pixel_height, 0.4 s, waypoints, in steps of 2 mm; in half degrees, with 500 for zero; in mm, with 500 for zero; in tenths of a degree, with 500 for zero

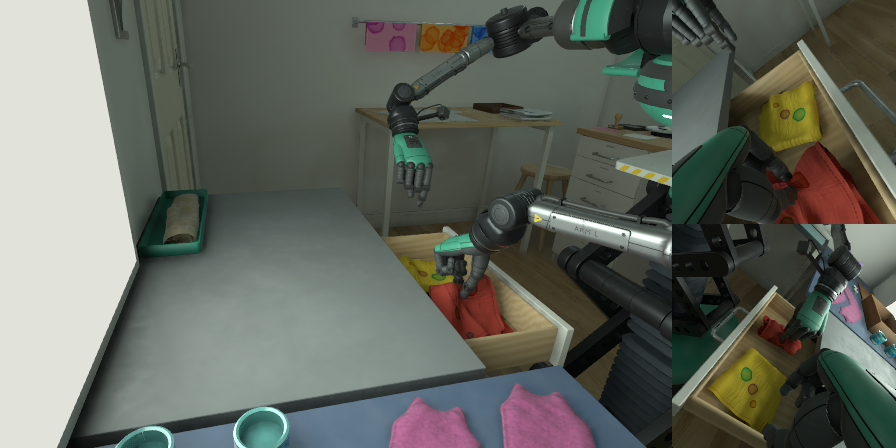R 184 296 867, -1 100 0, 22 0 -98, 22, tips 15 22 124, 15 73 126, 7 44 74, -10 40 66, -21 39 59. L 239 398 646, 1 100 -1, 38 -2 -92, 0, tips 15 -38 124, 17 -53 125, 7 -45 63, -10 -43 56, -22 -42 51. Base. Camera 1089, 1 39 92, 100 -2 0

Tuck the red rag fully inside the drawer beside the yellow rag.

R414195397500500500499t500500500i500500500m500500500r500500500l500500500 L481232410502514501501t504473488i505526486m500500500r500500500l500500500 B500500500
